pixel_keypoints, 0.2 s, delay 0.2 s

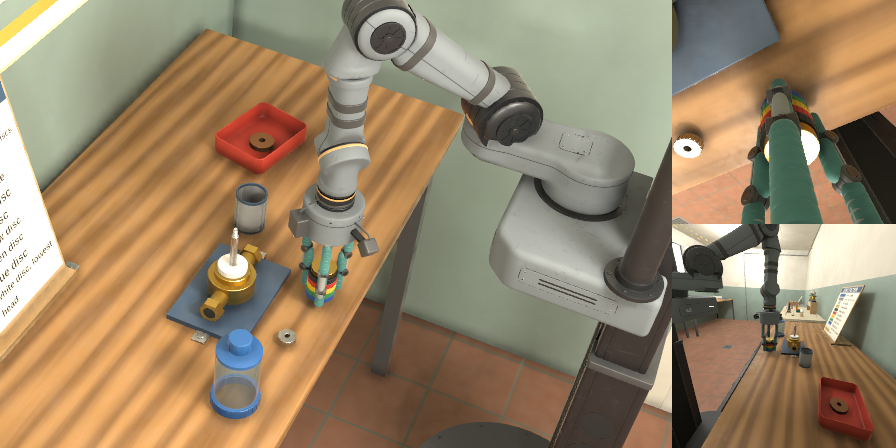R -25 106 1929, -12 74 66, 9 -66 75, 46. Camera 1394, 12 -74 -67

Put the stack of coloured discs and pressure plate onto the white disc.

R492471476484570478484533476
